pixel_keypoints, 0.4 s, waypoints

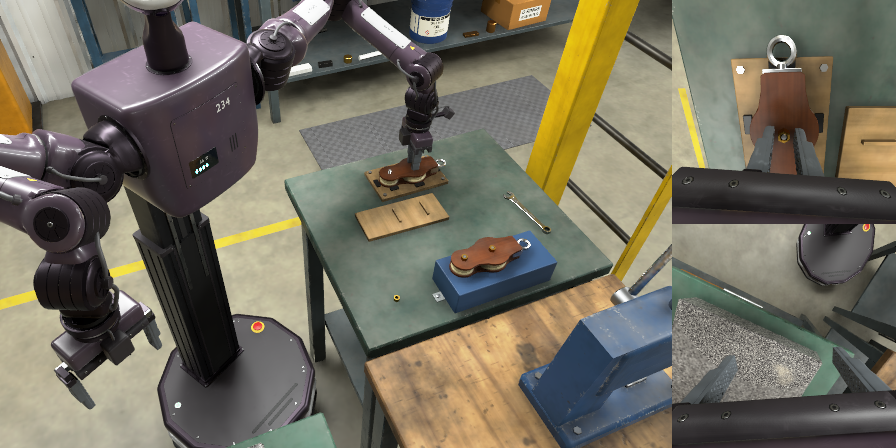R -314 213 817, 0 69 72, 61 -57 55, 110. L 215 -172 1550, 0 69 72, 26 70 -67, 22. Base. Camera 1058, 0 -69 -72

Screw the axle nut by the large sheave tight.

R261646500249764500321669500 L580354500583410506569405494 B500500500
